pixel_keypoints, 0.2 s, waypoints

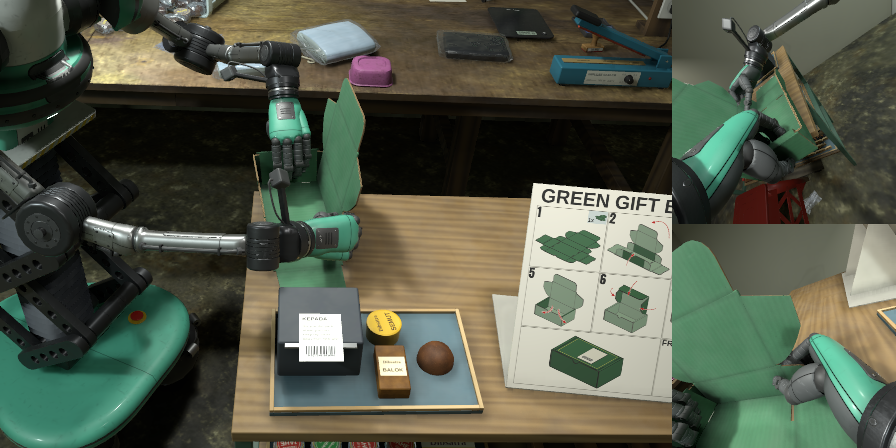R 8 -9 1229, 7 -17 98, 100 5 -6, 0, tips 18 37 123, 20 49 125, 2 48 125, -12 48 121, -27 50 109. L -109 -105 1354, -4 83 55, -19 -55 82, 22, tips 14 -29 124, 21 -67 125, 4 -67 125, -13 -66 121, -27 -65 110. Base. Camera 1639, 6 -77 -64

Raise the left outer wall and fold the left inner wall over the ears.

R495517504496497504507498503t501528486i499483491m503491495r500497499l501500499 L444336500443415496445425505t501497500i500502500m500501500r500502500l500500500 B500500500
